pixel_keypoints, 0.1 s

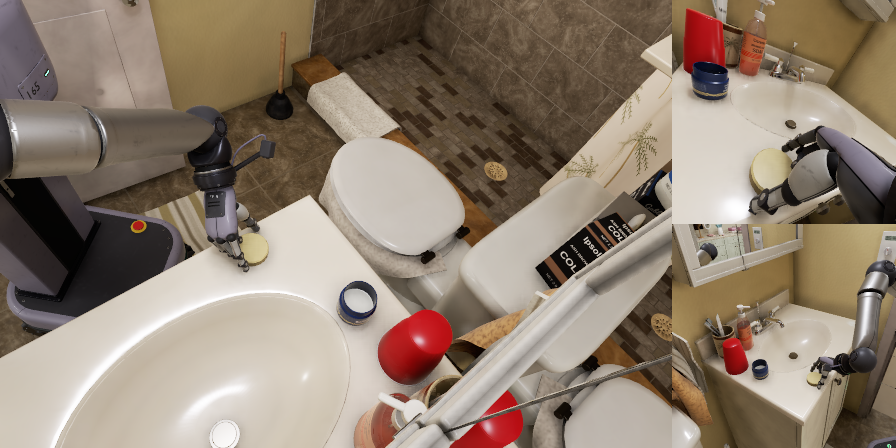R -145 37 718, 30 56 77, -12 82 -55, 45, tips 13 0 106, 13 78 107, 5 37 62, -8 34 55. Camera 659, 15 -53 -84

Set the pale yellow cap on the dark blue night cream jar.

R376469502417512499409555505t500507499i500493499m500500501r500500500
